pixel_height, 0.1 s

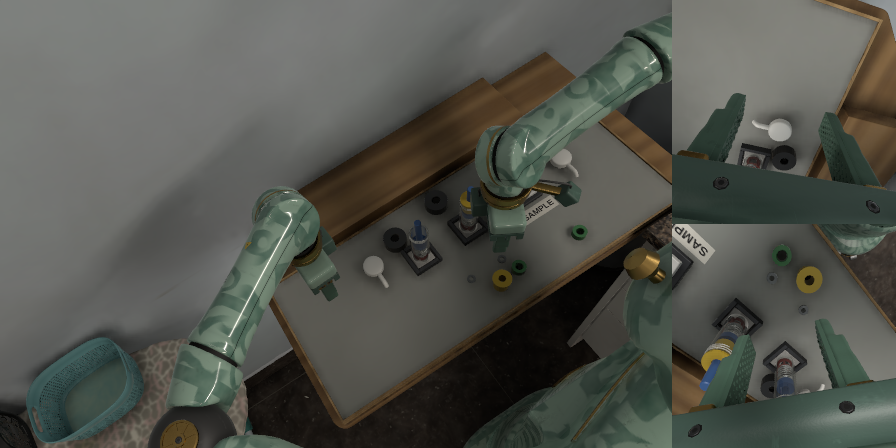R 113 801 382, -1 100 -1, -1 -1 -100, 53. L -182 800 320, 0 100 0, -55 0 84, 64. Base. Camera 978, -17 87 45, 98 19 0

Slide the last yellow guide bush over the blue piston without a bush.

R503254133499499499500 L318276177499500500500 B500500500
